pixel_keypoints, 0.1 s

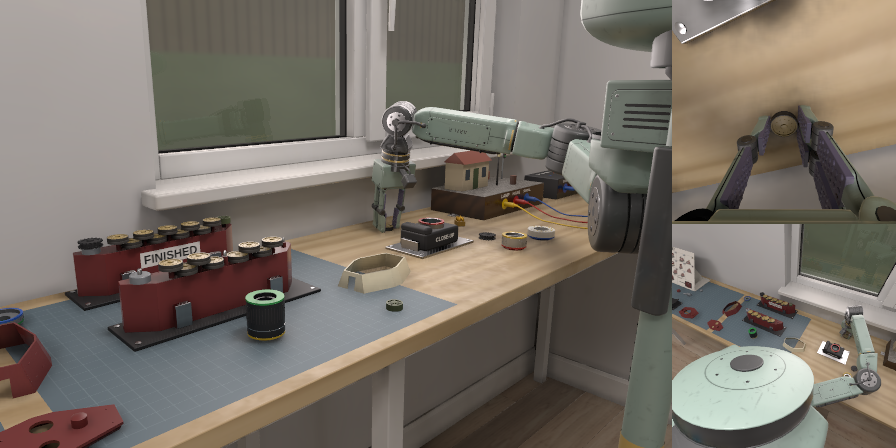R 123 -7 1318, -7 91 41, -92 10 -37, 31. Base. Camera 1113, 0 -97 -24

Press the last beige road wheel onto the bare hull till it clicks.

R556409496555481492547482501 B500500500
